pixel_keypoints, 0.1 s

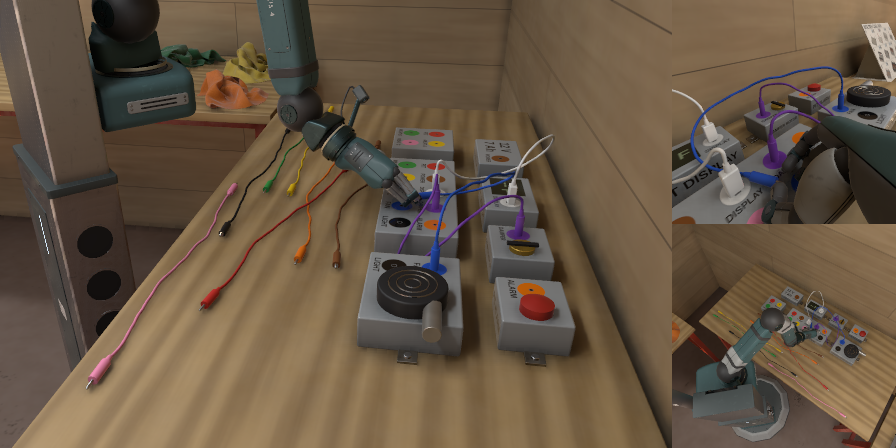R 129 -46 1017, 69 50 51, 30 44 -84, 7, tips 17 31 106, 18 63 108, 7 43 74. Base. Camera 481, 0 -89 -46

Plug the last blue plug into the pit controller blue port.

R536403507581459505586467510t500500500i500500500m500500500 B500500500
